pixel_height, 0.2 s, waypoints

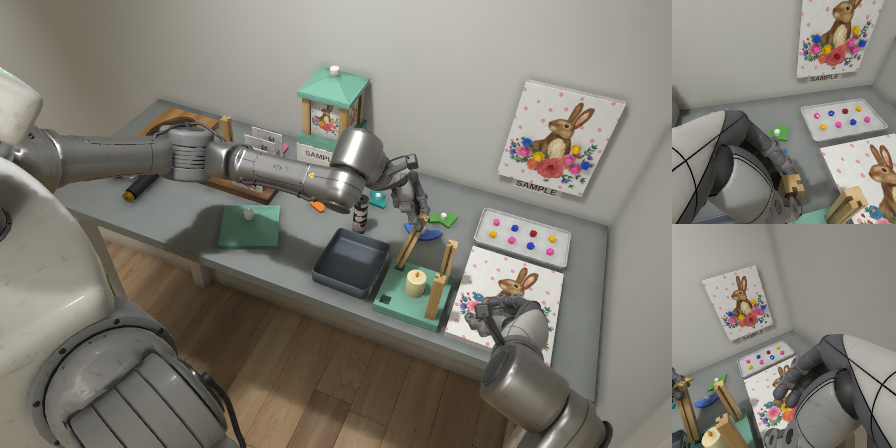R 259 683 491, -32 67 67, 90 0 44, 30, tips 15 27 134, 25 74 135, 6 74 135, -11 74 131. L 191 734 752, 43 84 -33, -33 -20 -92, 15, tips 16 -33 134, 25 -63 136, 7 -65 135, -11 -46 60. Base. Camera 892, 2 71 71, 100 -3 0

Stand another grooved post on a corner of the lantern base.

R484311209500500500500t500500500i500500500m500500500r500500500 L417219156500500500486t500482494i498511496m500507497r500500500 B500500500
